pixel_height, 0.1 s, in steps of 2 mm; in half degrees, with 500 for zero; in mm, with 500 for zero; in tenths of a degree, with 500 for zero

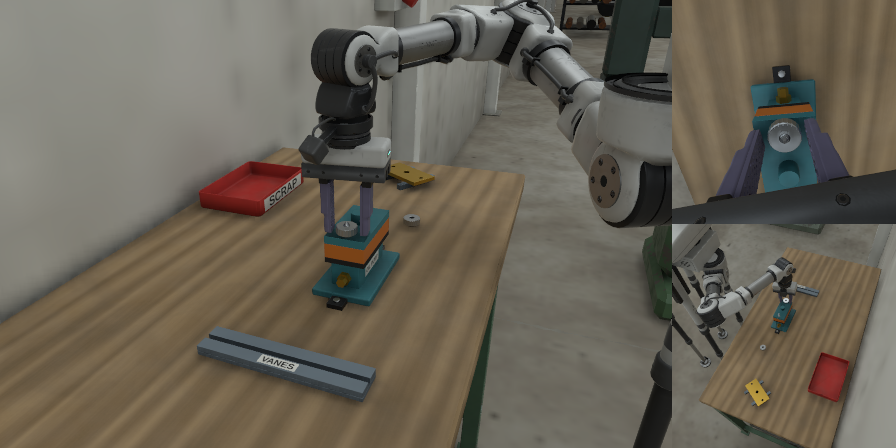R 9 326 677, 0 100 0, -97 0 26, 40. Base. Camera 1316, -1 43 90, 100 2 0

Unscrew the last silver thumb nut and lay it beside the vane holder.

R346225493500501500460 B500500500
